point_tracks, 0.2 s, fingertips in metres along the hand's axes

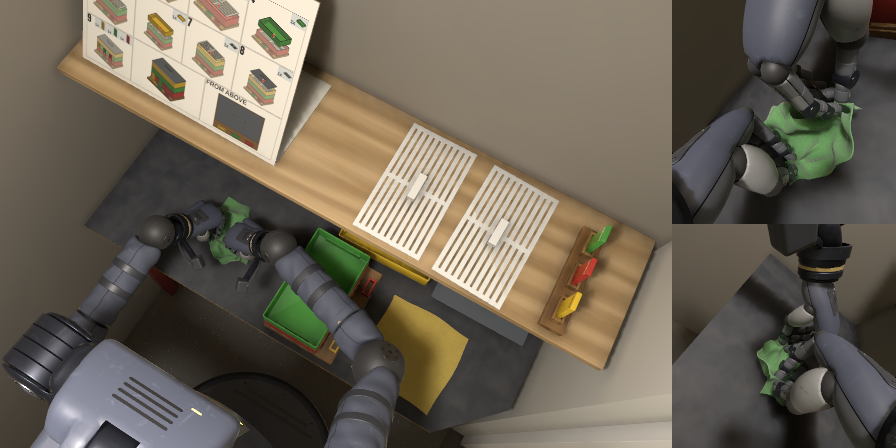R -215 69 1402, -4 34 94, -82 -54 17, 0, tips 17 43 122, 20 57 125, 3 46 125, -12 47 122, -28 49 109. L -290 23 1456, -2 33 94, -71 66 -25, 0, tips 15 -33 124, 21 -48 125, 4 -46 125, -13 -47 122, -27 -49 109. Base. Camera 2115, 3 -35 -94
0: (236.1, 236.0, 1.290)
1: (245.7, 255.0, 1.400)
2: (238.8, 250.2, 1.404)
3 thumb: (0.017, 0.043, 0.122)
4 index: (0.020, 0.057, 0.125)
5 middle: (0.003, 0.046, 0.125)
6 ring: (-0.012, 0.047, 0.122)
7 little: (-0.028, 0.049, 0.109)
10: (205.5, 215.5, 1.342)
11: (211.6, 235.5, 1.453)
12: (217.9, 230.0, 1.458)
13 thumb: (0.015, -0.033, 0.124)
14 index: (0.021, -0.048, 0.125)
15 middle: (0.004, -0.046, 0.125)
16 ring: (-0.013, -0.047, 0.122)
17 little: (-0.027, -0.049, 0.109)
base: (0.000, 0.000, 0.000)

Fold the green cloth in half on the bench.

0: (236.4, 235.5, 1.290)
1: (245.9, 254.6, 1.400)
2: (239.1, 249.8, 1.404)
3 thumb: (0.017, 0.055, 0.117)
4 index: (0.020, 0.048, 0.121)
5 middle: (0.004, 0.041, 0.122)
7 little: (-0.027, 0.050, 0.109)
10: (205.1, 215.4, 1.341)
11: (211.2, 235.5, 1.451)
12: (217.5, 230.0, 1.456)
13 thumb: (0.016, -0.042, 0.122)
14 index: (0.021, -0.045, 0.124)
15 middle: (0.004, -0.045, 0.124)
16 ring: (-0.013, -0.048, 0.122)
